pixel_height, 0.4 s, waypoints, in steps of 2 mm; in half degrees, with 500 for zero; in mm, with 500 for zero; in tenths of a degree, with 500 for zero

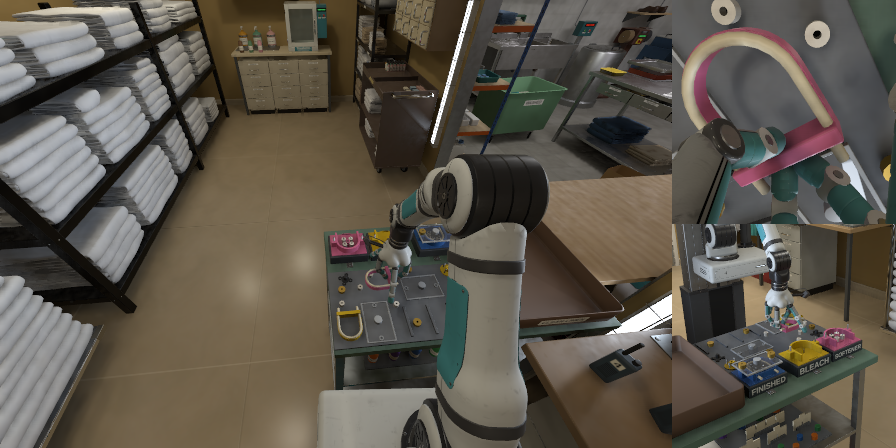R 184 744 515, -4 99 -9, 98 5 18, 11, tips 0 -12 146, 99 -32 140, 8 12 146, -7 11 146, -97 -31 141. Base. Camera 1674, 0 70 72, 100 0 0

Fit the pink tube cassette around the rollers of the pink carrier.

R375254478499444500489t500509495i495501503m498495498r503494496l506502504 B500500500
